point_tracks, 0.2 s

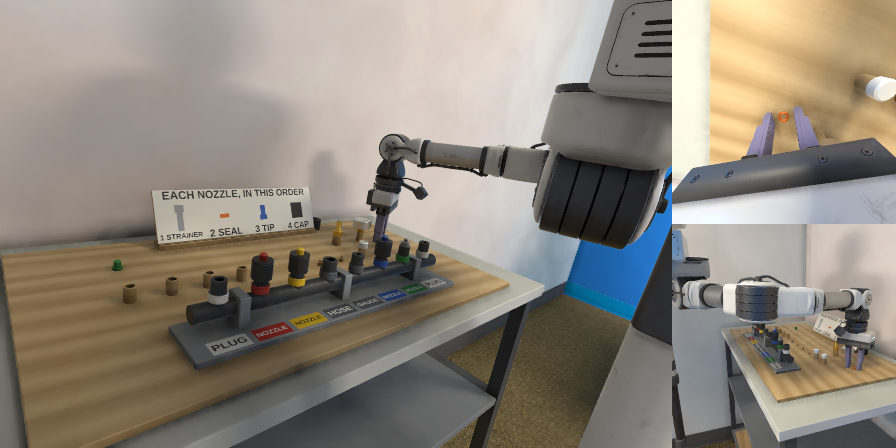R 109 31 1000, -15 95 28, -32 22 -92, 28. Base. Camera 312, 14 -95 -28
0: (386.7, 189.2, 0.967)
1: (380.1, 233.0, 1.022)
2: (375.9, 237.6, 0.978)
base: (0.000, 0.000, 0.000)

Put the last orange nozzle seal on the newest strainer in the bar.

0: (386.6, 189.7, 0.967)
1: (379.3, 234.2, 1.014)
2: (376.6, 237.2, 0.986)
